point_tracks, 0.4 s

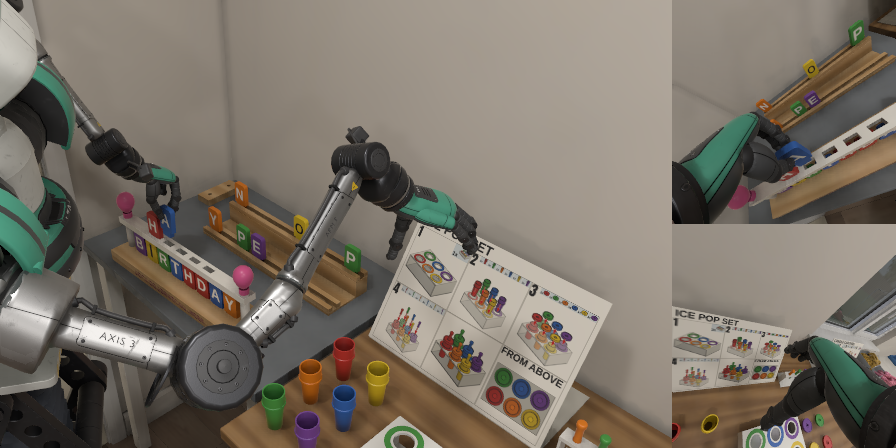R 145 34 1046, 7 76 65, 97 -19 12, 96, tips 15 -12 123, 21 106 124, 4 106 125, -13 107 122, -28 104 102. L -383 -27 1497, -3 84 55, -67 39 -63, 7, tips 15 -35 124, 24 -57 126, 6 -57 125, -10 -43 56, -22 -42 51. Base. Camera 993, 2 -84 -54
0: (429.1, 183.9, 0.968)
1: (391.8, 252.0, 1.039)
2: (462.6, 237.4, 1.053)
3: (0.015, -0.012, 0.123)
4: (0.021, 0.106, 0.124)
5: (0.004, 0.106, 0.125)
6: (-0.013, 0.107, 0.122)
7: (-0.028, 0.104, 0.102)
10: (158.1, 163.7, 1.431)
11: (159.4, 213.3, 1.489)
12: (169.4, 208.7, 1.506)
13: (0.015, -0.035, 0.124)
14: (0.024, -0.057, 0.126)
15: (0.006, -0.057, 0.125)
16: (-0.010, -0.043, 0.056)
17: (-0.022, -0.042, 0.051)
base: (0.000, 0.000, 0.000)

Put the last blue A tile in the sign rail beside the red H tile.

0: (429.1, 183.7, 0.968)
1: (391.8, 251.9, 1.039)
2: (462.7, 237.3, 1.053)
10: (157.3, 167.5, 1.435)
11: (159.8, 216.3, 1.494)
12: (167.2, 212.9, 1.507)
13: (0.017, -0.051, 0.119)
14: (0.023, -0.050, 0.123)
15: (0.005, -0.050, 0.123)
17: (-0.021, -0.041, 0.051)
